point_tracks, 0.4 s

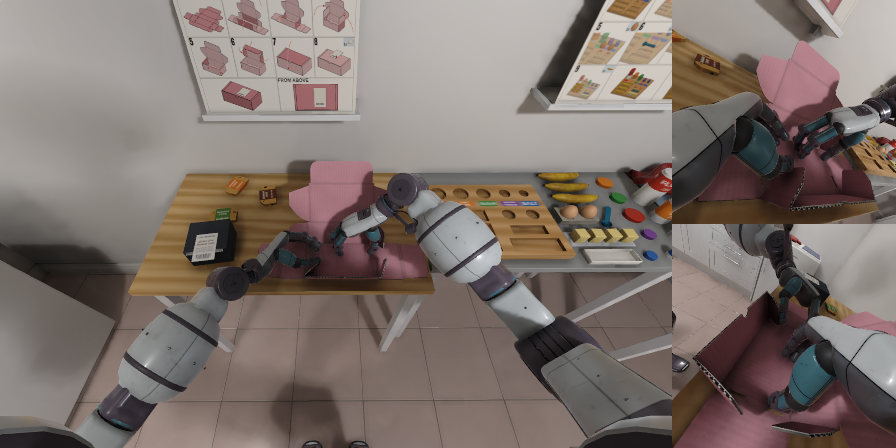R 59 78 823, -2 68 73, -100 -2 -2, 70, tips 21 13 153, 30 103 155, 6 103 154. L -62 85 795, 91 20 36, 8 78 -63, 27, tips 22 -36 152, 30 -83 155, 6 -83 154. Base. Head 0 52. Camera 719, 0 -62 -79
0: (357.9, 221.7, 0.735)
1: (369.3, 248.9, 0.824)
2: (339.6, 248.5, 0.822)
3: (0.021, 0.013, 0.153)
4: (0.030, 0.103, 0.155)
5: (0.006, 0.103, 0.154)
10: (273.4, 245.0, 0.752)
11: (314.3, 258.8, 0.780)
12: (313.7, 245.2, 0.810)
13: (0.022, -0.036, 0.152)
14: (0.030, -0.083, 0.155)
15: (0.006, -0.083, 0.154)
base: (0.000, 0.000, 0.000)
head: (0.000, 0.907)

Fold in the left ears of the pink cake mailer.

0: (358.3, 224.0, 0.744)
1: (369.0, 251.1, 0.832)
2: (340.0, 250.6, 0.830)
5: (0.005, 0.104, 0.155)
10: (254.6, 241.5, 0.749)
11: (295.0, 258.3, 0.780)
12: (295.7, 244.0, 0.812)
13: (0.022, -0.033, 0.154)
head: (-0.002, 0.908)
